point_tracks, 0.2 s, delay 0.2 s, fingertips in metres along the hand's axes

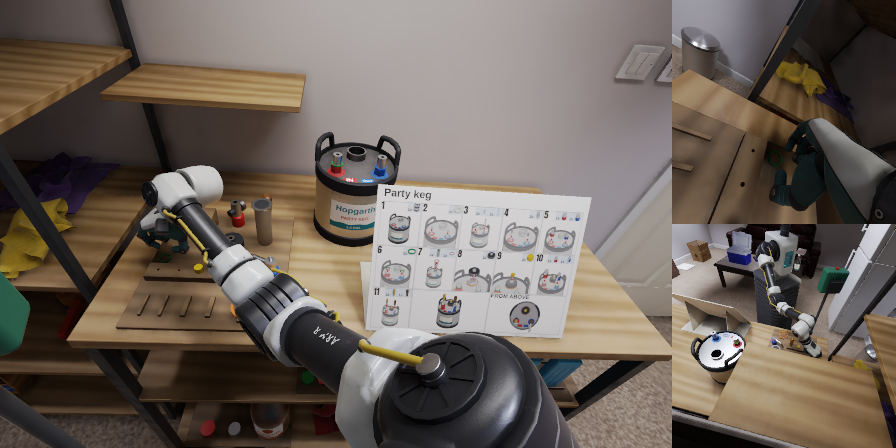R -389 61 759, -10 75 65, -97 -20 9, 17, tips 17 25 106, 17 70 108, 6 44 75, -10 40 66, -21 39 60. Base. Head -56 38. Camera 609, 7 -75 -65
0: (153.3, 209.0, 0.680)
1: (174.4, 251.1, 0.757)
2: (159.5, 247.7, 0.760)
3 thumb: (0.017, 0.025, 0.106)
4 index: (0.017, 0.070, 0.108)
5 middle: (0.006, 0.044, 0.075)
6 ring: (-0.010, 0.040, 0.066)
7 little: (-0.021, 0.039, 0.060)
base: (0.000, 0.000, 0.000)
head: (-0.979, 0.663)

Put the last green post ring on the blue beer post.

0: (149.9, 219.1, 0.696)
1: (170.7, 259.2, 0.773)
2: (156.2, 255.8, 0.776)
5 middle: (0.006, 0.043, 0.074)
7 little: (-0.021, 0.040, 0.060)
